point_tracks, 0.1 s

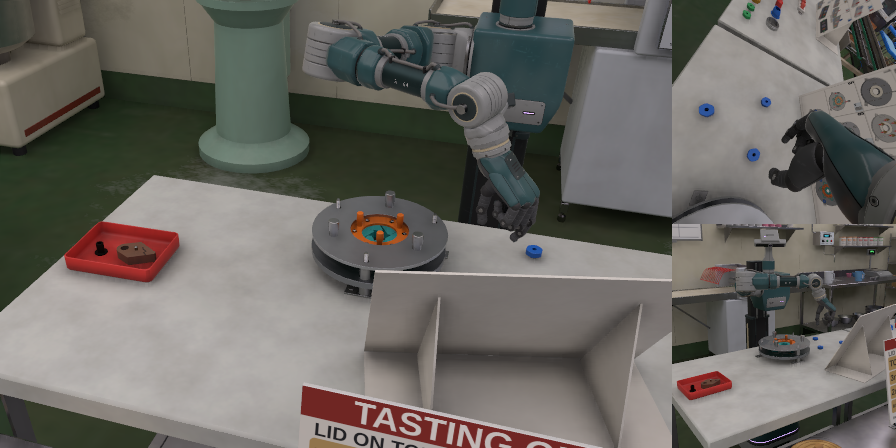R 273 3 1108, -18 77 61, 81 47 -35, 28, tips 15 17 124, 15 76 125, 6 44 74, -10 40 66, -21 39 59. Base. Camera 718, 2 -85 -52
0: (524.3, 165.8, 1.034)
1: (485.8, 218.2, 1.116)
2: (511.4, 231.8, 1.099)
3: (0.015, 0.017, 0.124)
4: (0.015, 0.076, 0.125)
5: (0.006, 0.044, 0.074)
6: (-0.010, 0.040, 0.066)
7: (-0.021, 0.039, 0.059)
base: (0.000, 0.000, 0.000)

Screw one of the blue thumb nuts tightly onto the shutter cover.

0: (551.3, 176.6, 1.040)
1: (518.5, 233.3, 1.115)
2: (537.6, 241.3, 1.104)
3: (0.016, 0.030, 0.122)
4: (0.016, 0.060, 0.122)
5: (0.006, 0.044, 0.073)
6: (-0.010, 0.040, 0.065)
7: (-0.021, 0.039, 0.058)
